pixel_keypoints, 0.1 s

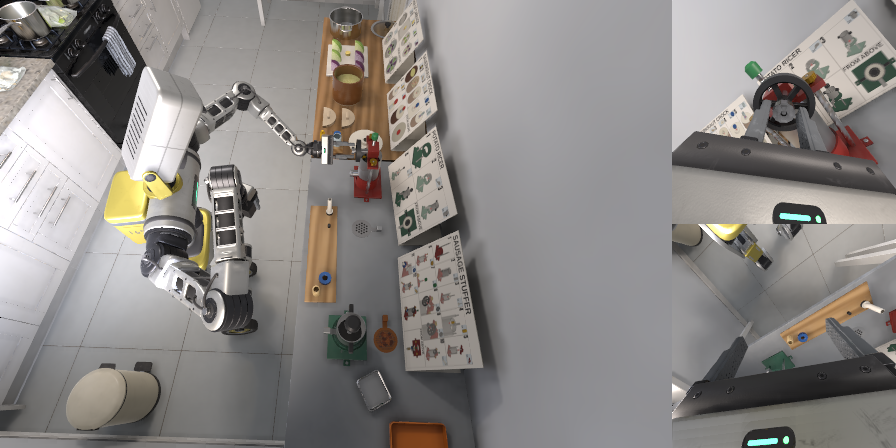R -261 -5 883, -3 47 88, 38 -81 45, 110. L 62 -295 1220, 100 4 1, -4 92 38, 36. Base. Camera 1161, 3 -48 -88

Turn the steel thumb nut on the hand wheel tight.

R399462500398524500421470500 L485387500514399489515378511 B500500500
